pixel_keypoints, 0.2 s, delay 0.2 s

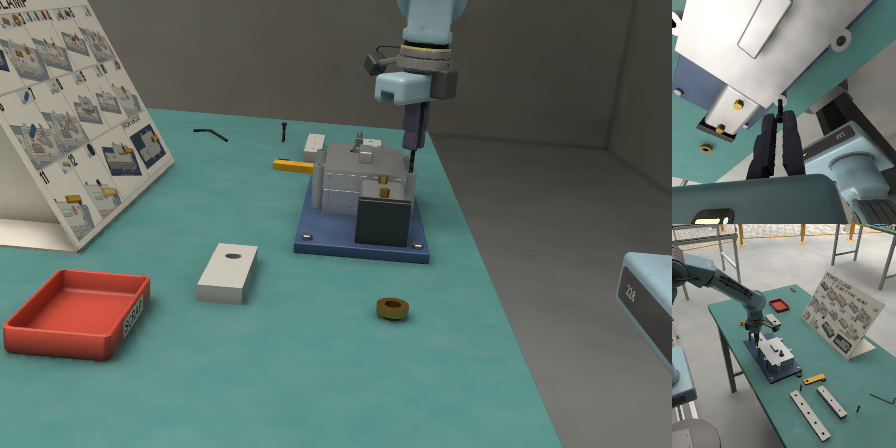R 105 -112 1003, -8 94 32, 61 -21 76, 8. Base. Camera 317, 8 -95 -31

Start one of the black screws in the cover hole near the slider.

R588243503573382506582379499 B500500500
